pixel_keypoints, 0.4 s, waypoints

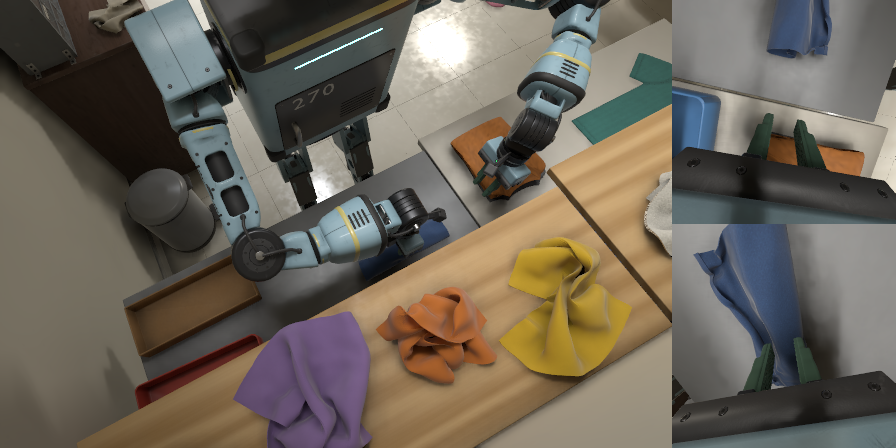R 156 51 1035, 6 38 92, 47 81 -36, 27. L 365 -95 1028, -18 47 86, -47 -81 35, 28. Base. Camera 1045, -6 -37 -93

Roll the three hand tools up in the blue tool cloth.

R565502500557519499565539501 B500500500
